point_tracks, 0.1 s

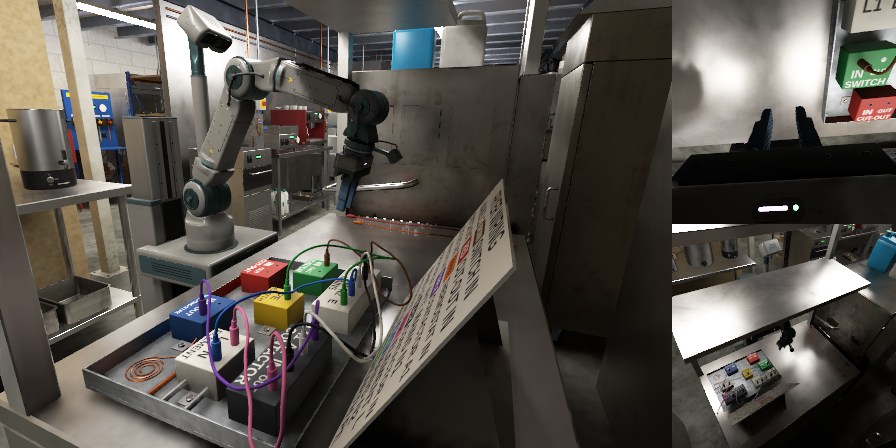R 21 -47 857, -22 90 38, -42 27 -87, 28. Base. Camera 356, 1 -96 -28
0: (356.1, 153.8, 0.811)
1: (347.6, 200.8, 0.878)
2: (339.5, 205.2, 0.836)
base: (0.000, 0.000, 0.000)

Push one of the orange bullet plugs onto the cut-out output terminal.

0: (364.0, 157.3, 0.861)
1: (351.9, 199.9, 0.931)
2: (344.4, 204.2, 0.889)
